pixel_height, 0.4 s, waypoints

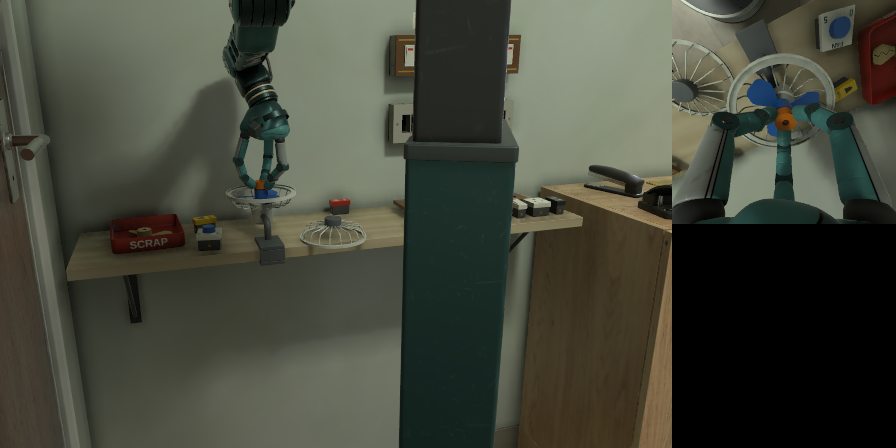R -152 254 1167, -12 99 5, -80 -12 59, 19, tips 0 -17 151, 17 10 152, -14 8 151. Base. Camera 365, 0 28 96, 100 1 0

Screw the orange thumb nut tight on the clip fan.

R259180112500609500498t500525485i465480472m532482475
